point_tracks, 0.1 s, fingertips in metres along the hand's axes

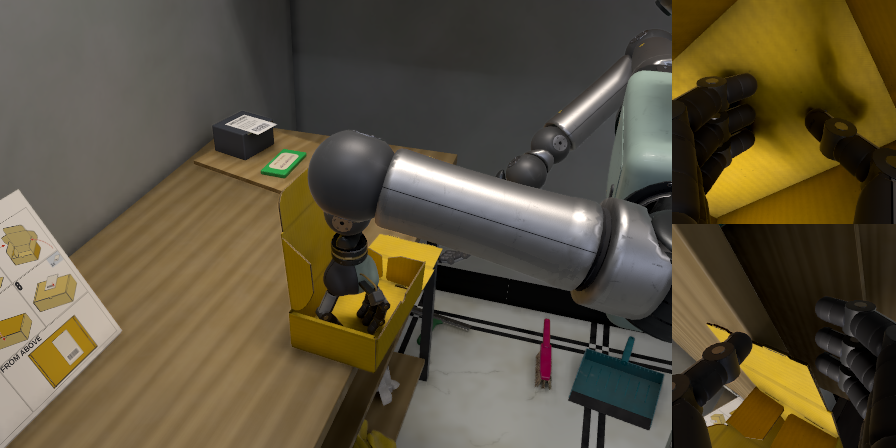R 217 40 1411, -66 59 47, 60 79 -14, 45, tips 0 -33 145, 23 30 147, 0 31 146, -23 31 146. L 28 175 1177, 4 84 55, -91 26 -33, 35, tips 0 24 143, 23 -27 146, 0 -28 146, -23 -29 146. Base. Camera 799, -2 -84 -54
0: (481.0, 207.8, 1.355)
1: (428.2, 229.6, 1.416)
2: (447.5, 254.0, 1.407)
3 thumb: (0.000, -0.033, 0.145)
4 index: (0.023, 0.030, 0.147)
5 middle: (0.000, 0.031, 0.146)
6 ring: (-0.023, 0.031, 0.146)
10: (349.0, 267.6, 1.112)
11: (336.7, 326.9, 1.168)
12: (364.8, 317.4, 1.186)
13 thumb: (0.000, 0.024, 0.143)
14 index: (0.023, -0.027, 0.146)
15 middle: (0.000, -0.028, 0.146)
16 ring: (-0.023, -0.029, 0.146)
base: (0.000, 0.000, 0.000)

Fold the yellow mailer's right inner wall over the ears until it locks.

0: (474.7, 202.8, 1.351)
1: (421.8, 224.7, 1.412)
2: (441.5, 249.5, 1.403)
3 thumb: (0.000, -0.032, 0.145)
4 index: (0.023, 0.031, 0.147)
10: (348.7, 272.9, 1.116)
11: (334.0, 332.7, 1.170)
12: (366.5, 321.7, 1.192)
13 thumb: (0.000, 0.031, 0.145)
14 index: (0.023, -0.030, 0.147)
15 middle: (0.000, -0.030, 0.147)
16 ring: (-0.023, -0.029, 0.147)
